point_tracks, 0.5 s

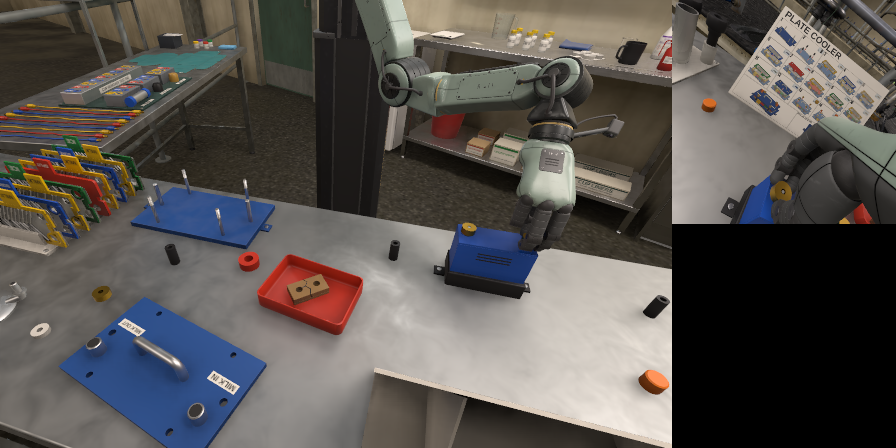R 352 23 614, -2 79 62, -34 57 -74, 14, tips 14 38 148, 32 71 150, 7 73 150, -14 52 67. Camera 518, 2 -79 -62
0: (558.3, 177.8, 0.540)
1: (529.6, 230.0, 0.627)
2: (531.3, 241.5, 0.601)
3: (0.014, 0.038, 0.148)
4: (0.032, 0.071, 0.150)
5: (0.007, 0.073, 0.150)
6: (-0.014, 0.052, 0.067)

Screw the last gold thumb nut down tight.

0: (557.9, 177.7, 0.541)
1: (532.1, 233.4, 0.620)
2: (526.8, 237.8, 0.609)
3: (0.026, 0.062, 0.140)
4: (0.029, 0.059, 0.145)
5: (0.007, 0.059, 0.144)
6: (-0.014, 0.052, 0.068)
